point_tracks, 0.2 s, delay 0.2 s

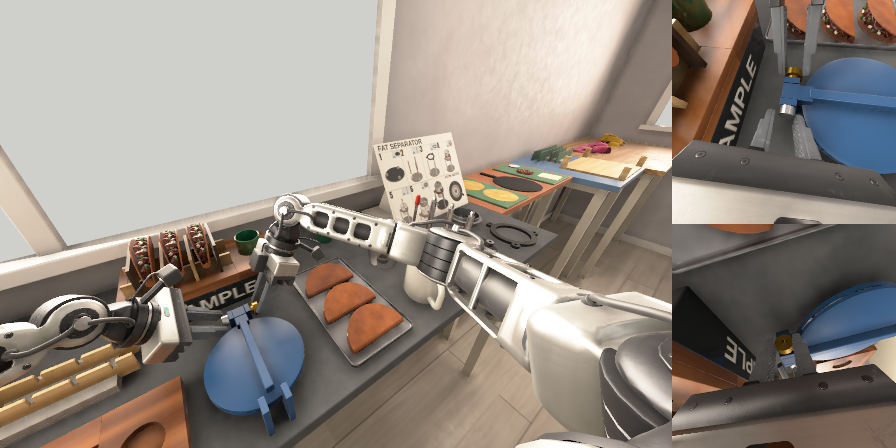R -159 164 514, -36 92 17, 56 36 -75, 24. L -232 193 477, 50 34 80, 55 59 -59, 26. Base. Head -32 30. Camera 444, 0 -87 -50
0: (277.6, 249.6, 0.494)
1: (255.7, 295.1, 0.530)
2: (262.7, 307.6, 0.497)
10: (147.3, 321.2, 0.381)
11: (218.8, 332.6, 0.463)
12: (212.6, 312.8, 0.491)
base: (0.000, 0.000, 0.000)
head: (-0.566, 0.525)

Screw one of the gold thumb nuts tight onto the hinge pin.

0: (287.1, 263.6, 0.467)
1: (256.9, 295.7, 0.522)
2: (263.0, 309.4, 0.504)
10: (147.4, 307.5, 0.404)
11: (217.8, 327.6, 0.464)
12: (214.7, 317.1, 0.491)
head: (-0.565, 0.525)
